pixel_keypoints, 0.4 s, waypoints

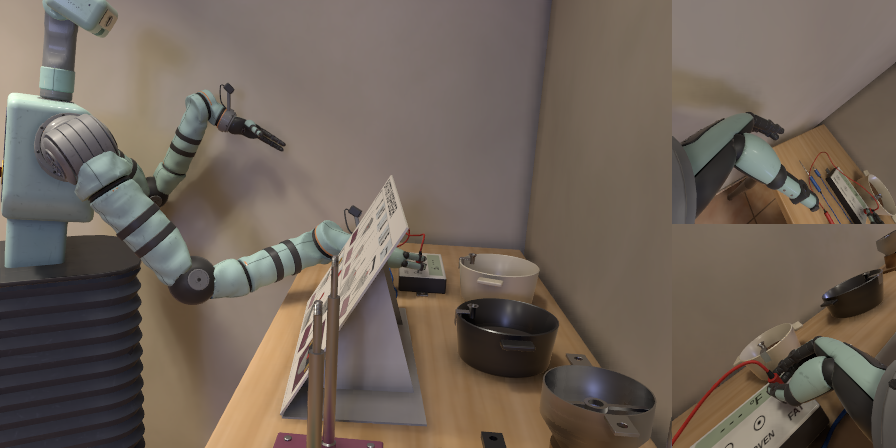R 174 75 1321, 76 14 64, 59 25 -77, 10, tips 14 27 104, 18 50 106, 4 50 105. L -169 -219 1618, 74 46 -49, -47 -18 -87, 81, tips 13 10 103, 18 -89 104, 3 -89 105. Base. Camera 438, 4 -97 -23

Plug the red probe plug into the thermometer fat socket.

R539544500575551497582555503t504532483i498477488m500489495 L404347500
